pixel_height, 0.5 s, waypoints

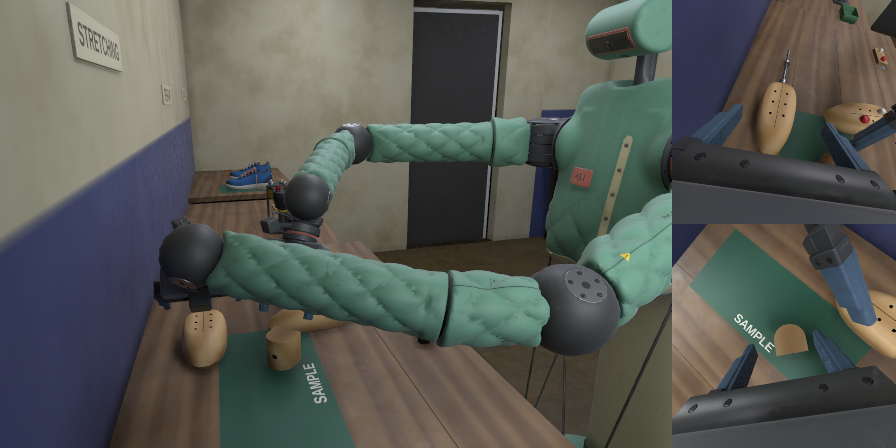R -93 358 751, -18 88 -44, -93 0 38, 78. L -238 335 749, -20 63 75, 97 0 26, 110. Base. Camera 460, 0 26 97, 100 1 0

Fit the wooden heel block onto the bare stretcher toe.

R283335048500502501500 L202297125500500500500 B500500500
